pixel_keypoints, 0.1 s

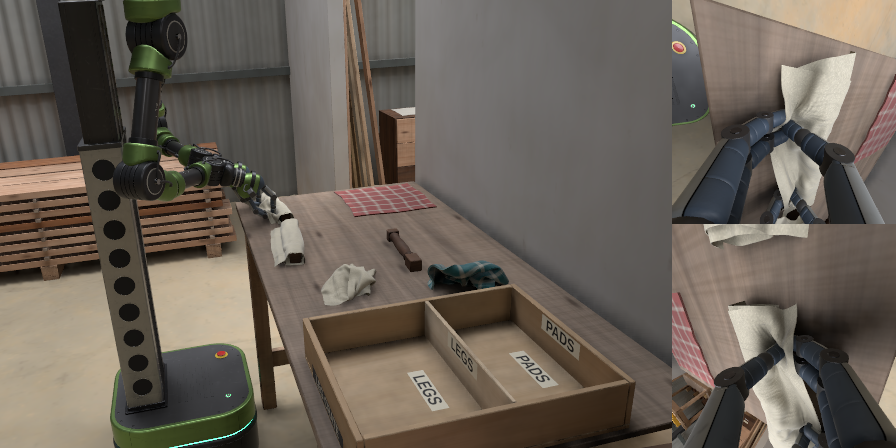R -213 -37 2010, 52 75 41, -81 58 -3, 0, tips 0 -7 146, 12 5 148, -12 3 148. L -275 -77 2131, 52 76 39, 81 -58 4, 0, tips 0 7 146, 12 -3 148, -12 -1 147. Base. Camera 685, -4 -94 -35

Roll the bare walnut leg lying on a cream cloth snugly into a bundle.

R413439501437478501430486500t500491499i500509499m500511499 L399425500423462500415470500t500509499i500489498m500487500 B500500500
